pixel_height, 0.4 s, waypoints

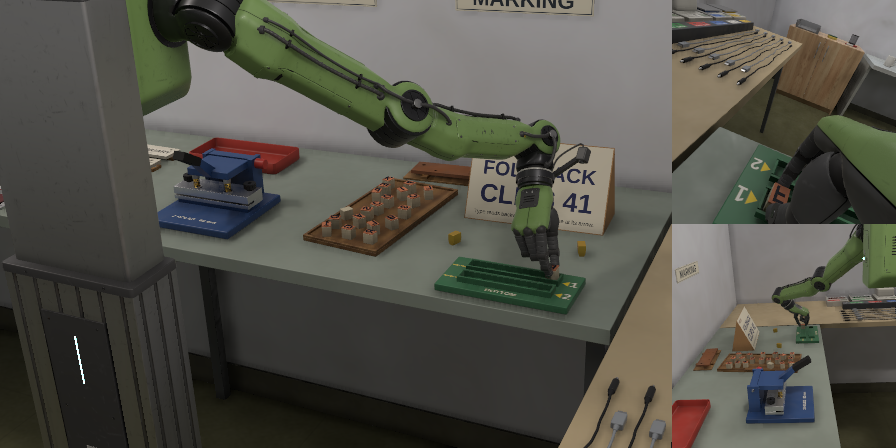R 321 767 1497, 22 96 -17, -48 -4 -87, 8, tips 16 31 124, 16 63 125, 7 45 63, -10 43 56. Base. Camera 813, -3 41 91, 100 6 0

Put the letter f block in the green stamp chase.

R552268040501500499492t501511497i502491498r500500500 B500500500
